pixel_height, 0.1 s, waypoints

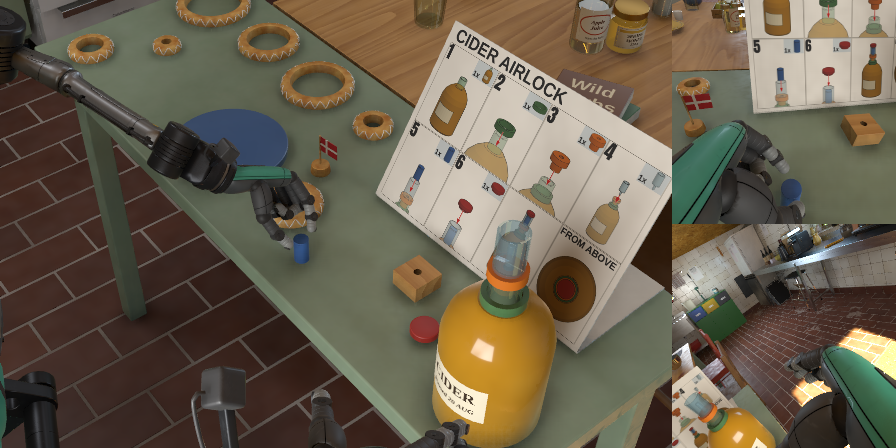R 40 679 479, 28 44 85, 95 0 -31, 96, tips 15 -12 123, 21 106 124, 4 106 125, -13 107 122, -28 104 102. L -60 1011 1044, 45 79 -43, -69 1 -72, 19, tips 15 -23 124, 16 -70 125, 6 -43 74, -10 -40 66, -21 -39 59. Camera 1061, 0 69 72, 100 0 0

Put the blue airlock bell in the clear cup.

R387418383 L299236042500500500501t500499500i500501500m500499500r500500500l501500500
